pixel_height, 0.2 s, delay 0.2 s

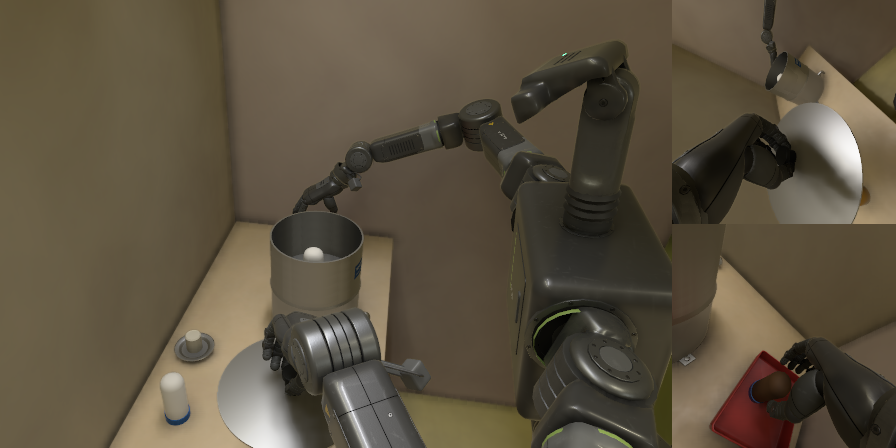R -21 745 1166, -1 100 -1, -100 -1 -5, 59, tips 15 10 124, 21 84 126, 4 84 125, -12 83 122, -27 85 109. L -33 546 474, -33 94 9, -2 8 -100, 18, tips 13 -32 124, 21 -64 125, 4 -66 125, -12 -60 122, -28 -63 110. Base. Camera 854, 2 54 84, 100 -4 0

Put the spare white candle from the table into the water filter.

R306202189503498506498t500501500i499499500m500500500r500500500l500500500 L293376308500500500485t502489497i500509497m500502499r500500500l500500500 B500500500
